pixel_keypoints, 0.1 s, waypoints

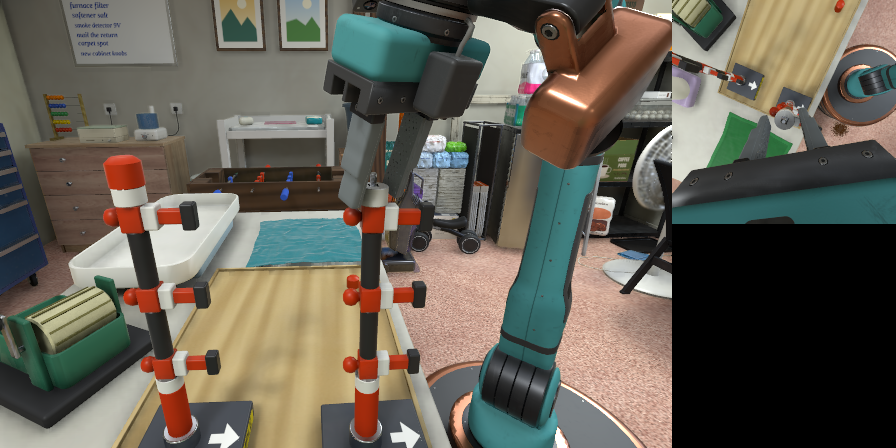R 33 -33 304, -20 80 57, 79 -22 58, 40. Camera 417, -1 -94 -35

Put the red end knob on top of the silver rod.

R624173409538439426589422433
